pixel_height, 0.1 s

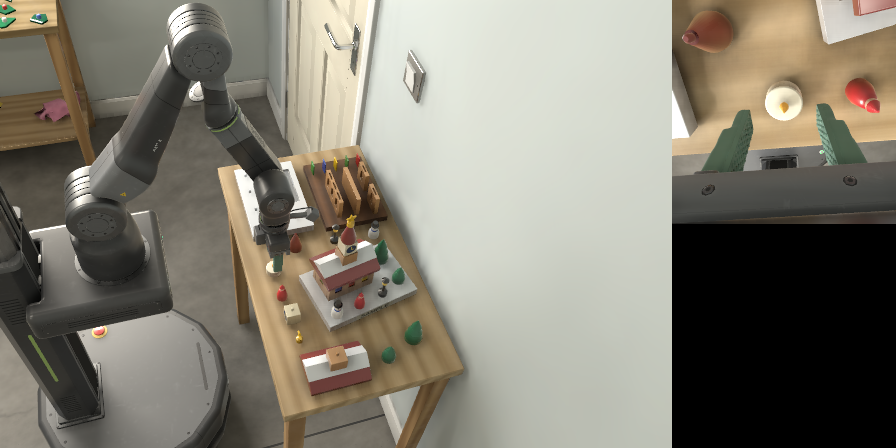R -59 1212 891, 0 100 0, 30 0 -95, 53. Base. Camera 1273, 6 77 64, 100 -7 0

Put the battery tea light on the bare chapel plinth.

R273257054 B500500500
